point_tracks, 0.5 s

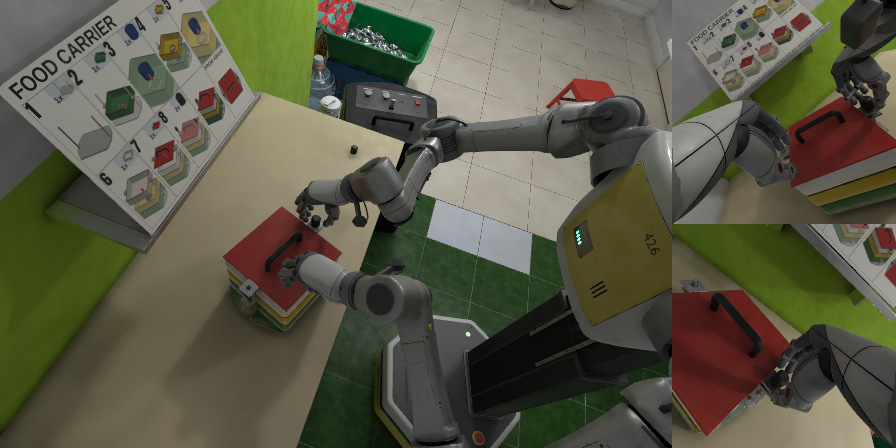R -49 -12 968, -15 52 84, -93 -36 6, 34, tips 14 25 134, 25 75 135, 6 76 135, -11 75 132. L -65 116 809, -39 36 85, 77 63 8, 29, tips 15 -28 134, 25 -73 135, 7 -73 136, -11 -74 131. Base. Camera 1817, 14 -54 -83
0: (321.1, 189.4, 0.867)
1: (325.4, 222.2, 0.966)
2: (305.2, 214.3, 0.969)
3: (0.014, 0.025, 0.134)
4: (0.025, 0.075, 0.135)
5: (0.006, 0.076, 0.135)
6: (-0.011, 0.075, 0.132)
10: (324.7, 263.3, 0.707)
11: (312.7, 286.7, 0.811)
12: (294.1, 272.0, 0.806)
13: (0.015, -0.028, 0.134)
14: (0.025, -0.073, 0.135)
15: (0.007, -0.073, 0.136)
16: (-0.011, -0.074, 0.131)
base: (0.000, 0.000, 0.000)

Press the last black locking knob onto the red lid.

0: (328.9, 161.6, 0.871)
1: (333.4, 197.4, 0.970)
2: (311.4, 188.9, 0.974)
3: (0.014, 0.023, 0.134)
4: (0.025, 0.079, 0.136)
5: (0.007, 0.078, 0.135)
6: (-0.011, 0.078, 0.131)
10: (363.1, 275.5, 0.748)
11: (346.2, 297.5, 0.850)
12: (326.8, 287.6, 0.840)
13: (0.015, -0.029, 0.134)
14: (0.025, -0.074, 0.135)
base: (0.000, 0.000, 0.001)
